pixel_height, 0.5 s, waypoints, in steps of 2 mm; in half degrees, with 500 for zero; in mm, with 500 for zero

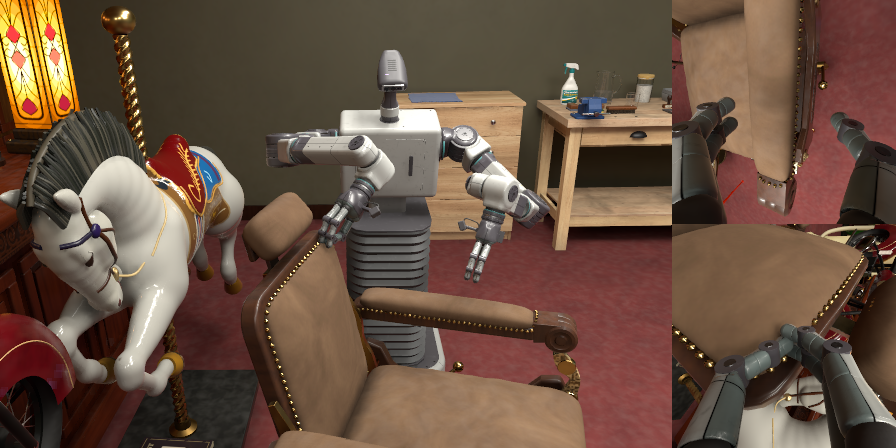R -35 576 1305, -55 61 -58, -31 -79 -53, 0, tips 0 1 141, 12 4 147, -12 8 147. L 353 724 1396, -31 90 -30, 32 40 86, 101, tips 0 60 146, 12 -59 147, -12 -59 147. Camera 1648, -1 38 93, 100 3 0

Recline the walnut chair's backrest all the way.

R309245527505503493500t500496503i500495497m500491498 L473273462500500499501t500500500i500500500m500499500
